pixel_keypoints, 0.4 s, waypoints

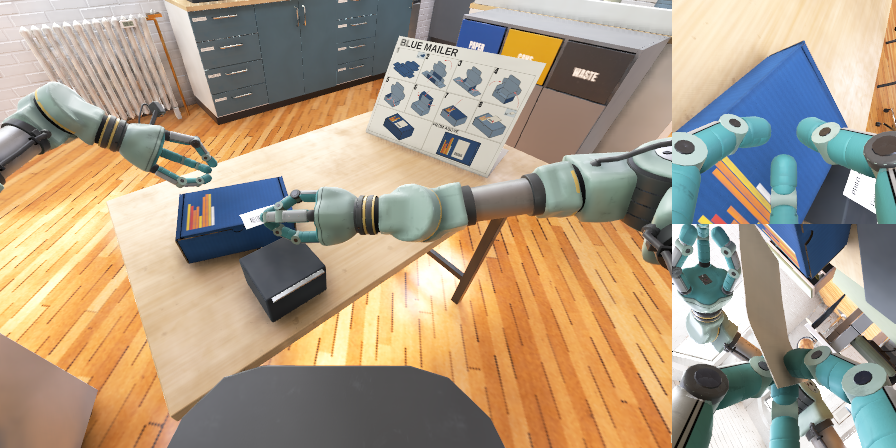R -109 -12 499, -96 1 29, -13 87 -47, 0, tips 0 -5 146, 7 4 146, -5 4 147. L -273 -115 632, 75 27 60, 59 -69 -42, 20, tips 0 18 147, 16 -9 147, -15 -9 147. Base. Head 0 44. Camera 1282, 0 -71 -70

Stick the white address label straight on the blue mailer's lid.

R461428601413418639400451599t500526481i468482470m533481468 L306381500375404497366430502t500500500i500500500m500500500 B500500500 E499500
